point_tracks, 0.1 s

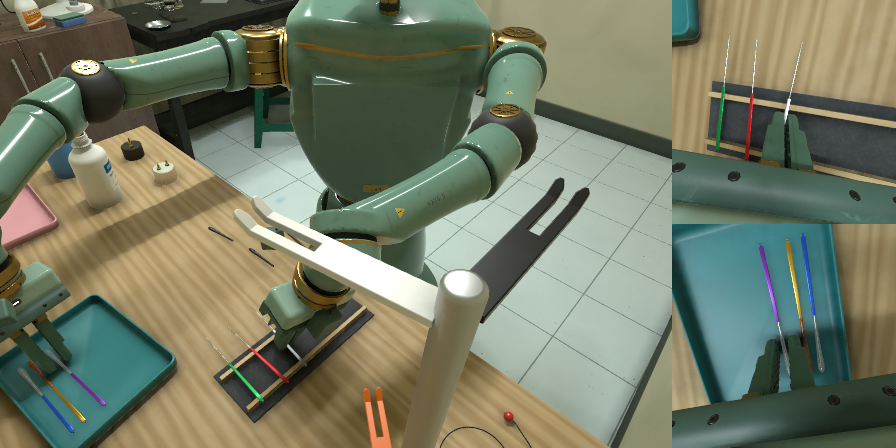R -381 180 577, 21 82 53, -57 54 -62, 12. L -71 160 599, -39 67 63, 72 -21 66, 3. Camera 534, 0 -76 -65
0: (-2.4, 290.4, 0.514)
1: (64.4, 347.7, 0.587)
2: (41.5, 364.9, 0.567)
10: (315.2, 287.5, 0.524)
11: (290.9, 333.8, 0.607)
12: (278.1, 340.0, 0.592)

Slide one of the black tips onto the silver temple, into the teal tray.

0: (-4.7, 277.4, 0.505)
1: (63.3, 337.5, 0.578)
2: (39.9, 354.6, 0.558)
10: (315.3, 287.4, 0.524)
11: (290.3, 334.1, 0.606)
12: (278.9, 339.6, 0.593)
